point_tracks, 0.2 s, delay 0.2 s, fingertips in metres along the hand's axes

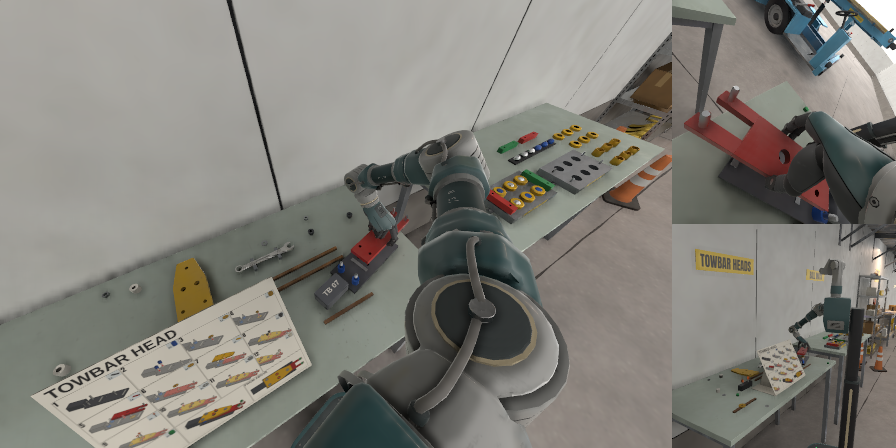R 154 38 836, -2 66 75, 75 51 -43, 65, tips 16 6 125, 23 87 125, 6 86 125, -10 43 56, -22 41 51. Base. Head -45 50. Camera 751, 0 -64 -77
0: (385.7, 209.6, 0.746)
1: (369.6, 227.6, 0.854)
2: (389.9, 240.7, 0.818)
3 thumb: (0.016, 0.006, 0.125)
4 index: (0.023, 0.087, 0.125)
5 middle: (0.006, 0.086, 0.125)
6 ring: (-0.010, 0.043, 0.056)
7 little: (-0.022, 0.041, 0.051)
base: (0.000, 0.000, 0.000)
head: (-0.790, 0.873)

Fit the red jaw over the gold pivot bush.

0: (384.8, 213.1, 0.759)
1: (370.7, 231.4, 0.864)
2: (387.2, 242.2, 0.834)
3 thumb: (0.019, 0.056, 0.111)
4 index: (0.021, 0.061, 0.122)
5 middle: (0.005, 0.060, 0.118)
6 ring: (-0.010, 0.042, 0.056)
7 little: (-0.021, 0.040, 0.052)
